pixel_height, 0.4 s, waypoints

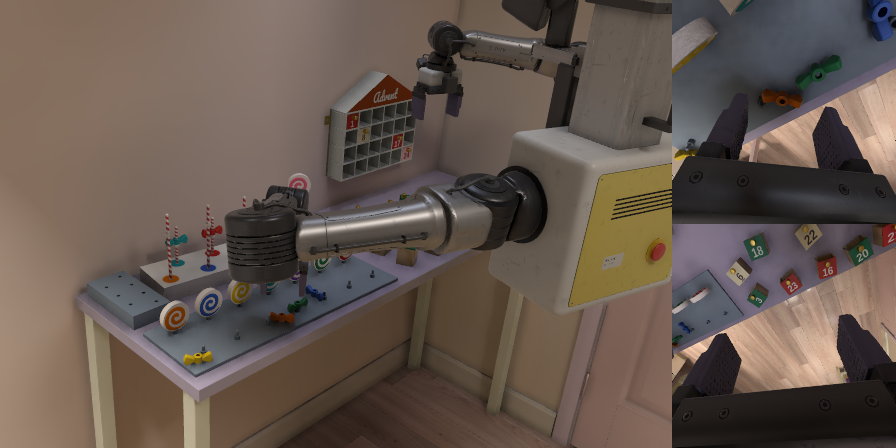R 270 416 1624, 0 100 0, 87 0 50, 94. L -56 681 1203, 0 100 0, 100 0 2, 64. Base. Camera 764, 3 41 91, 100 -7 0

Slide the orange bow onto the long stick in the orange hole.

R434111348 L282311024500504500500 B500500500
